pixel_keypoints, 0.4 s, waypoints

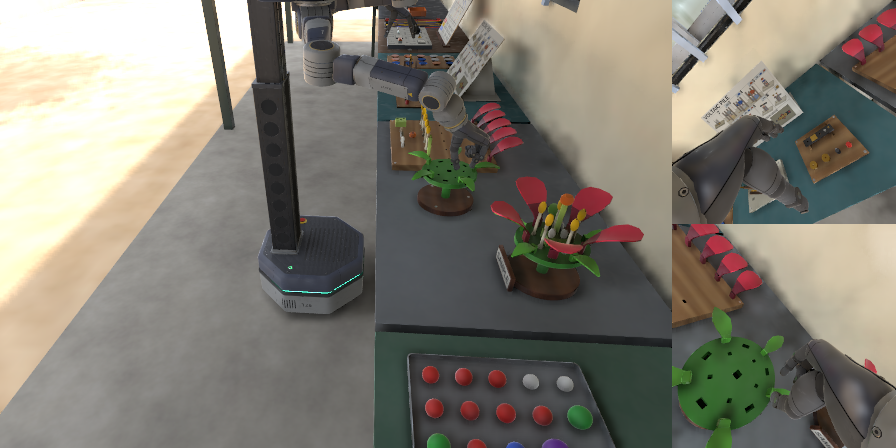R 339 -157 1114, 1 81 59, 97 -15 18, 15, tips 15 25 124, 15 68 126, 7 43 68, -10 42 60, -22 41 54. L 272 -808 1816, 1 81 58, -100 -4 7, 96, tips 15 12 123, 21 -106 124, 4 -106 125, -13 -107 122, -28 -104 102. Base. Camera 1519, -2 -81 -58

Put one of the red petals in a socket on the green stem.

R639309611633374593639369599t500500500i500499499m499501505r500497505l500499504 L565171500549217500576218500 B500500500
